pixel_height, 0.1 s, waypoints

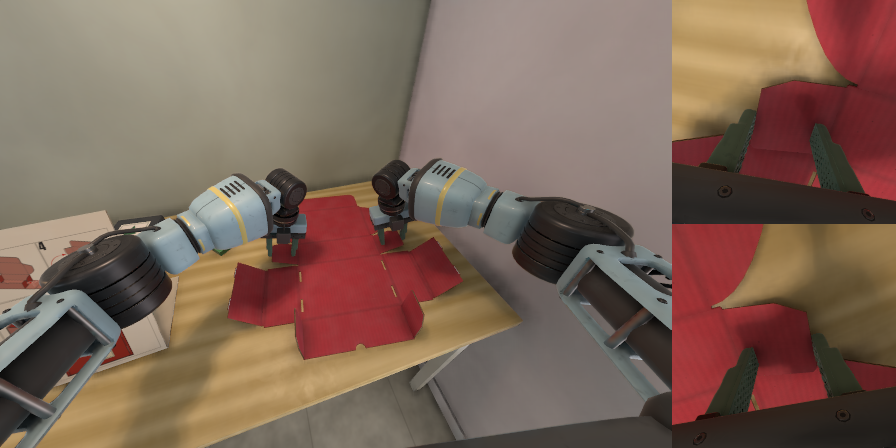R 167 483 461, 18 98 5, 97 -19 16, 52. L -152 483 408, -20 98 -3, 96 20 18, 52. Base. Camera 518, 0 68 73, 100 0 0

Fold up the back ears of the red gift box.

R387233051499499507498 L286246050501501493498 B500500500
